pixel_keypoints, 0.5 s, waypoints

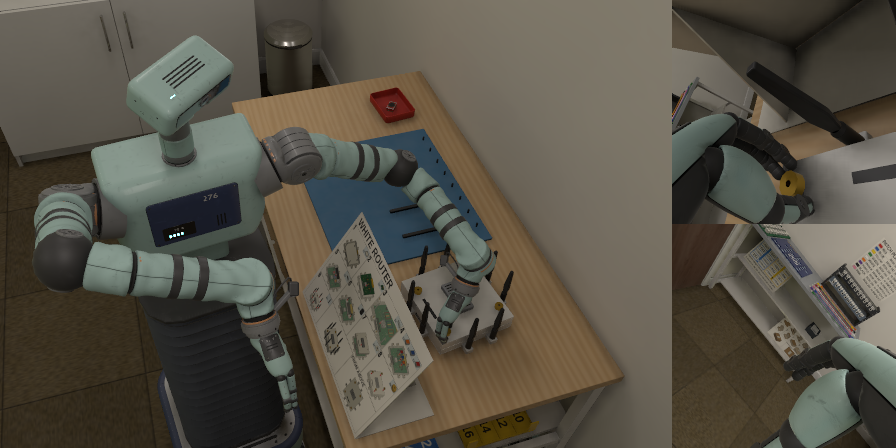R -97 280 1166, -2 67 74, 40 69 -61, 81, tips 13 -10 103, 18 89 104, 3 90 105. L 265 256 1582, 4 71 71, 54 -61 58, 26, tips 12 -20 105, 18 -59 106, 3 -59 105. Base. Camera 1405, 2 -67 -74

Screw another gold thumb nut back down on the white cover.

R442679500 L609613497610648498600671496t500502500i500498500m501499500 B500500500
